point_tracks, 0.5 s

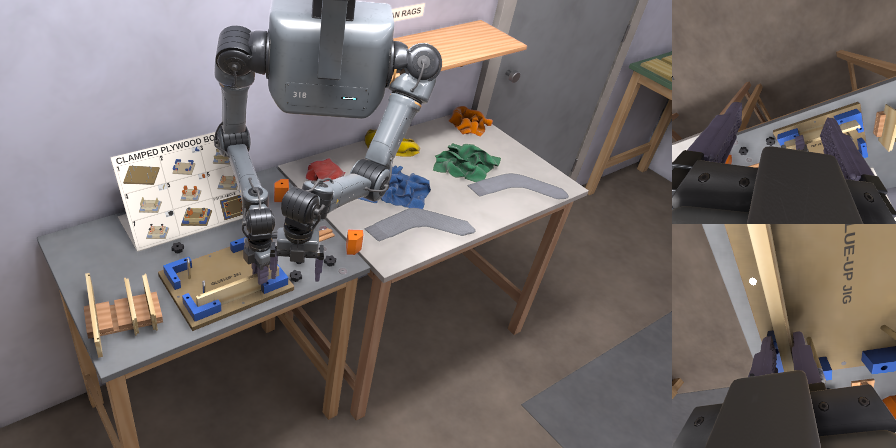R -222 152 1888, -8 76 64, -55 -57 61, 22. L -97 118 1563, -9 76 64, -100 -6 -6, 94. Base. Camera 1420, 8 -76 -64
0: (259.1, 244.6, 1.811)
1: (262.5, 279.6, 1.875)
2: (255.6, 270.7, 1.901)
10: (297.3, 234.6, 1.487)
11: (271.2, 270.6, 1.560)
12: (318.4, 273.4, 1.567)
base: (0.000, 0.000, 0.000)

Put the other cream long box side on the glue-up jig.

0: (251.3, 233.9, 1.772)
1: (255.4, 272.0, 1.830)
2: (247.5, 258.9, 1.868)
10: (297.3, 234.6, 1.487)
11: (271.2, 270.6, 1.560)
12: (318.3, 273.4, 1.567)
